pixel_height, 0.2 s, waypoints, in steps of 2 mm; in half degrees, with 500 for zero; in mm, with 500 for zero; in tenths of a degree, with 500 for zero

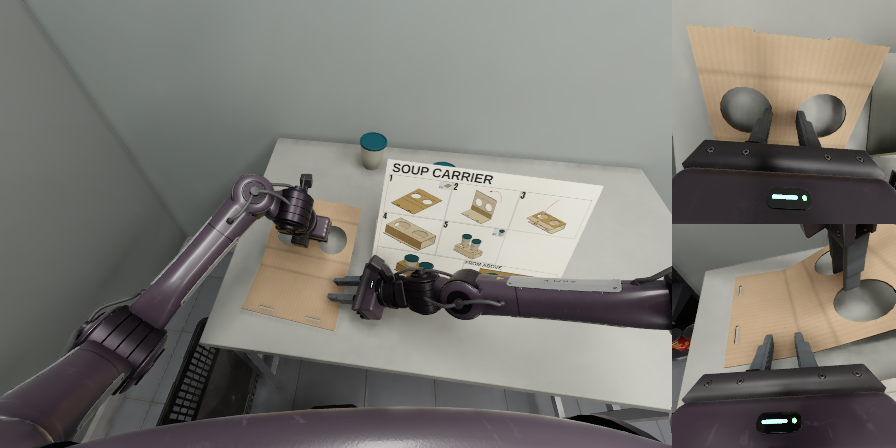R 1 652 295, -79 55 27, 32 0 95, 30. L -62 624 427, 8 93 37, 97 1 -23, 34. Base. Camera 1510, 0 80 60, 100 0 0

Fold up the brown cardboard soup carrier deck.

R337292423499500497500 L309233450516501496495 B500500500
